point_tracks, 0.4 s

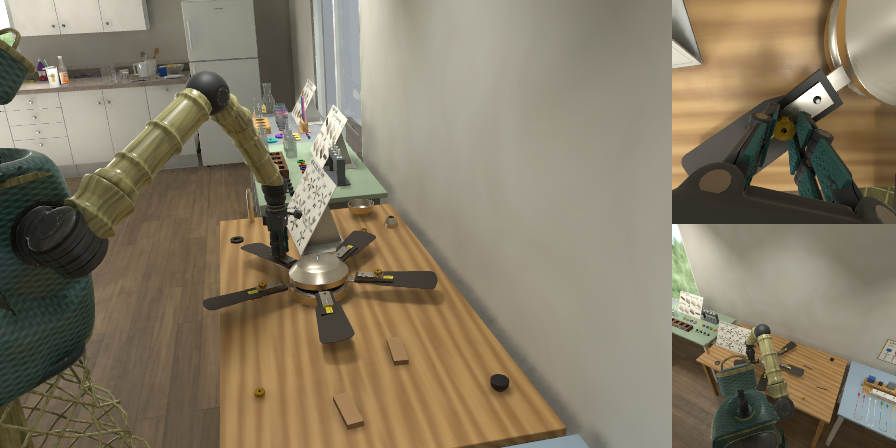R -195 88 2005, 4 92 38, -16 39 -91, 23. Base. Camera 1708, -4 -92 -39
0: (276.3, 216.3, 1.959)
1: (280.7, 245.5, 2.025)
2: (277.5, 250.7, 1.985)
base: (0.000, 0.000, 0.000)

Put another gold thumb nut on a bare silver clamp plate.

0: (276.2, 216.6, 1.960)
1: (283.1, 247.0, 2.014)
2: (274.8, 249.7, 1.997)
